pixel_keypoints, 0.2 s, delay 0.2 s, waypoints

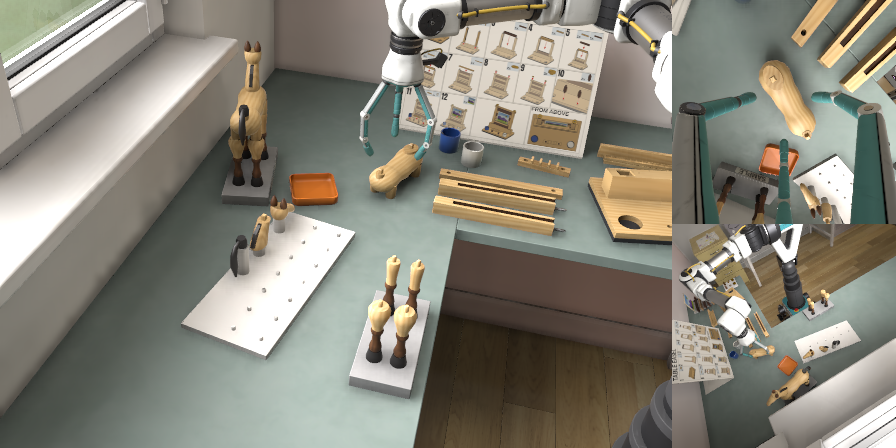R 117 -157 1403, -5 80 60, -8 59 -80, 94, tips 0 -53 199, 46 26 200, -46 27 200. Base. Camera 1535, 5 -80 -60

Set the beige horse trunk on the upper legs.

R561321513557379514555425512i500500500m500500500 B500500500
